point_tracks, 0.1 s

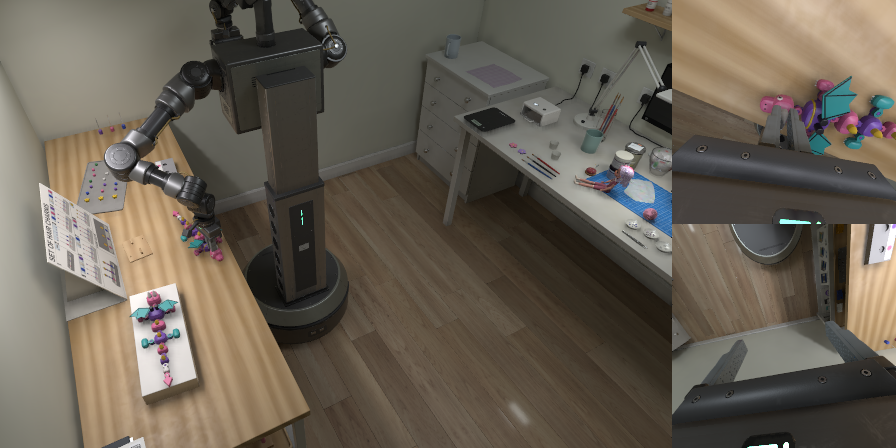R -457 -714 2076, 0 73 68, -89 31 -33, 110. L -449 81 1751, 0 74 68, -67 -50 54, 10. Base. Camera 1299, 0 -73 -68
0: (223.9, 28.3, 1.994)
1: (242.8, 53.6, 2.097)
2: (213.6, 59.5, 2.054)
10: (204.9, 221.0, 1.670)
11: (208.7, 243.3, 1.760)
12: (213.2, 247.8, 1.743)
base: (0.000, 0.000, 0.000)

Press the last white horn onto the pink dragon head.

0: (223.9, 28.3, 1.995)
1: (242.8, 53.6, 2.098)
2: (213.6, 59.5, 2.054)
10: (205.0, 221.9, 1.673)
11: (209.6, 244.8, 1.759)
12: (212.6, 247.8, 1.748)
